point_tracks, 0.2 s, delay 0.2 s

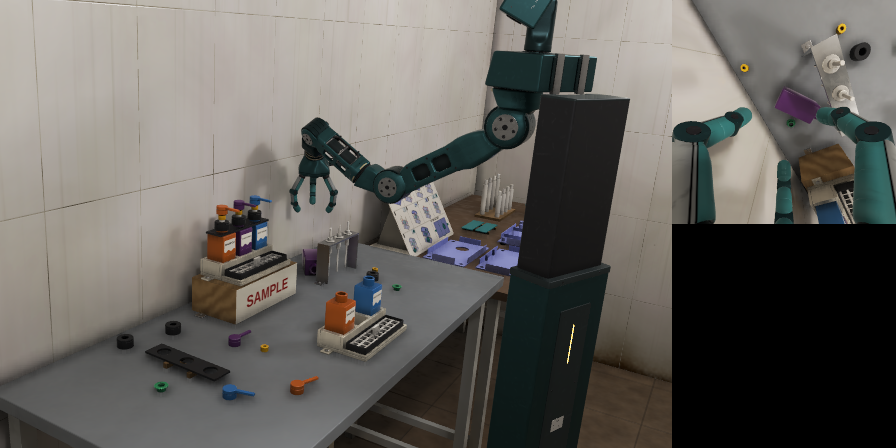R -68 -56 2025, -4 95 32, 6 32 -95, 86, tips 0 -51 153, 44 26 152, -45 26 152. Base. Camera 702, 6 -96 -28
0: (313.2, 164.5, 1.987)
1: (311.6, 198.9, 2.075)
2: (312.5, 209.3, 1.975)
3: (0.000, -0.051, 0.153)
4: (0.044, 0.026, 0.152)
5: (-0.045, 0.026, 0.152)
base: (0.000, 0.000, 0.000)

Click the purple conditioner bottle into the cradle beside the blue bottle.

0: (305.6, 194.9, 1.994)
1: (297.7, 230.8, 2.067)
2: (317.0, 238.3, 1.980)
3: (0.000, -0.053, 0.152)
4: (0.046, 0.026, 0.152)
5: (-0.046, 0.026, 0.152)
